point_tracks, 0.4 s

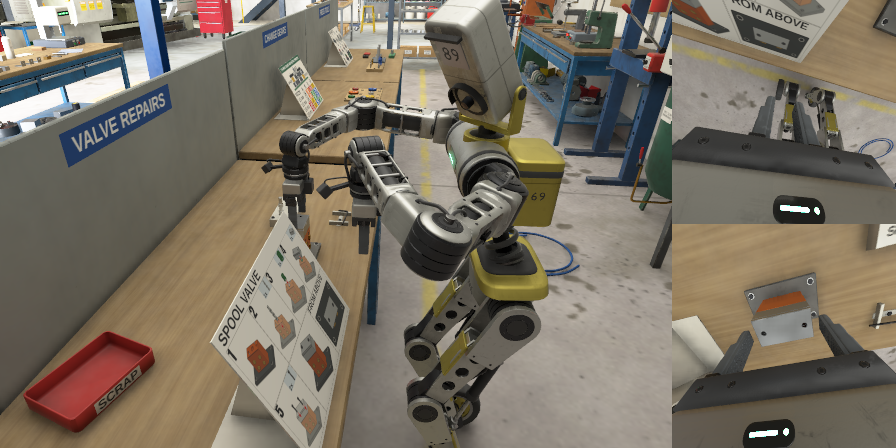R -105 -21 1291, 1 88 48, 16 -48 86, 92. L 60 44 1008, 0 88 48, 10 -48 87, 26. Base. Camera 742, -1 -88 -48
0: (294.9, 175.3, 1.233)
1: (292.1, 225.3, 1.243)
2: (301.4, 206.3, 1.340)
10: (364.4, 192.7, 0.950)
11: (363.4, 237.9, 1.028)
12: (362.5, 248.9, 0.988)
base: (0.000, 0.000, 0.000)

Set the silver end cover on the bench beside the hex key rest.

0: (295.3, 182.6, 1.244)
1: (292.6, 232.1, 1.253)
2: (301.7, 212.9, 1.350)
10: (364.3, 192.8, 0.950)
11: (363.4, 238.0, 1.028)
12: (362.5, 248.9, 0.988)
